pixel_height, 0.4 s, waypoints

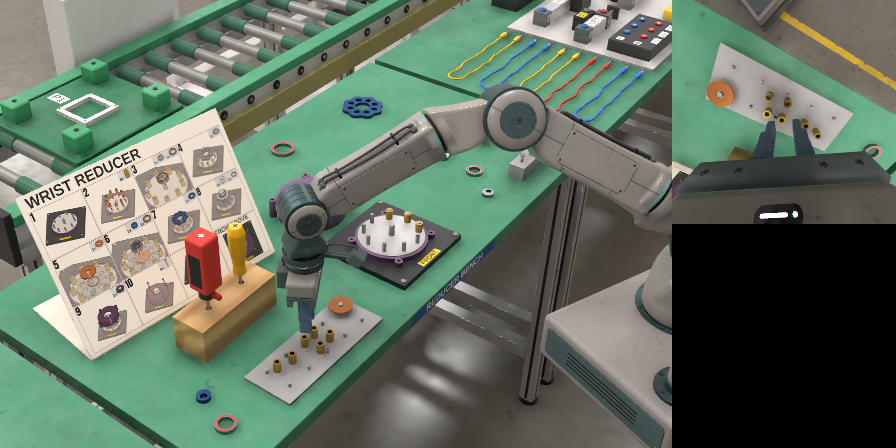R -54 1080 1201, 1 100 0, -10 0 -100, 24. Base. Camera 1152, 0 59 81, 100 0 0

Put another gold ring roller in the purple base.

R291339055500488500500
